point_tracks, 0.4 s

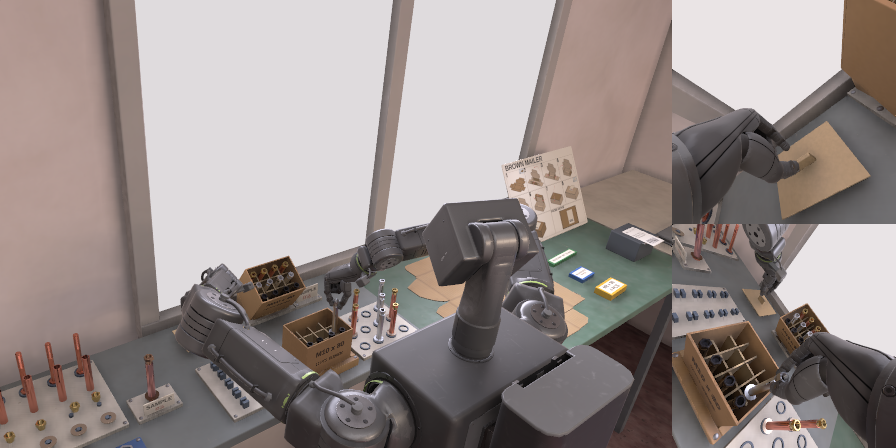R 0 185 1373, -8 88 46, -86 -29 41, 2, tips 13 28 104, 14 49 106, 6 37 53, -9 35 47, -18 35 43. L -326 229 1424, -14 84 53, 67 47 -57, 9, tips 13 -24 105, 13 -54 106, 6 -36 63, -8 -34 56, -18 -33 50. Base. Camera 952, 8 -88 -46
0: (339.3, 258.3, 1.318)
1: (339.1, 303.8, 1.369)
2: (330.8, 300.5, 1.378)
3: (0.013, 0.028, 0.104)
4: (0.014, 0.049, 0.106)
5: (0.006, 0.037, 0.053)
6: (-0.009, 0.035, 0.047)
7: (-0.018, 0.035, 0.043)
10: (201.4, 278.2, 1.361)
11: (203.6, 320.5, 1.416)
12: (197.3, 313.9, 1.432)
13: (0.013, -0.024, 0.105)
14: (0.013, -0.054, 0.106)
15: (0.006, -0.036, 0.063)
16: (-0.008, -0.034, 0.056)
17: (-0.018, -0.033, 0.050)
base: (0.000, 0.000, 0.000)

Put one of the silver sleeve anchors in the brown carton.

0: (339.4, 271.2, 1.324)
1: (338.0, 314.9, 1.379)
2: (330.6, 311.7, 1.387)
3: (0.014, 0.038, 0.101)
4: (0.015, 0.039, 0.102)
7: (-0.018, 0.035, 0.042)
10: (201.4, 278.2, 1.360)
11: (203.6, 320.5, 1.416)
12: (197.3, 313.9, 1.432)
14: (0.012, -0.054, 0.106)
16: (-0.009, -0.034, 0.055)
17: (-0.018, -0.033, 0.051)
